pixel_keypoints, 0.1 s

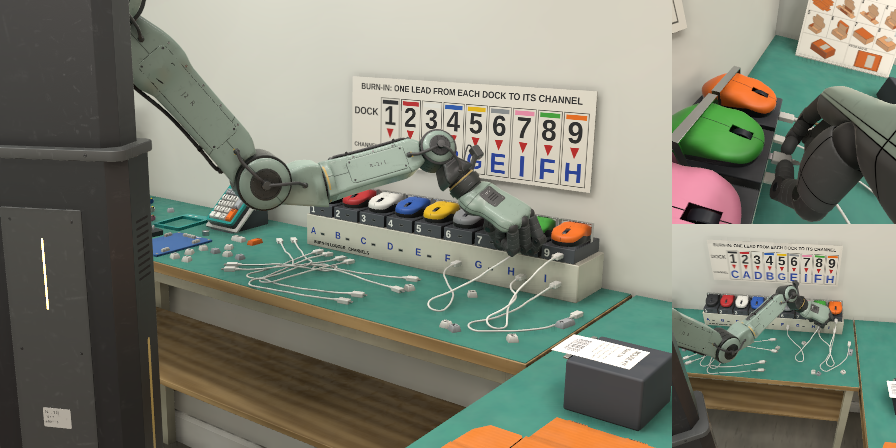R 358 58 1700, 32 83 46, 67 14 -73, 1, tips 21 42 128, 25 70 131, 8 54 75, -14 52 67. Base. Camera 552, 0 -97 -24

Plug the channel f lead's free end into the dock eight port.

R669464504680540503686541505t504519490i504481487m500500500r500500499 B500500500
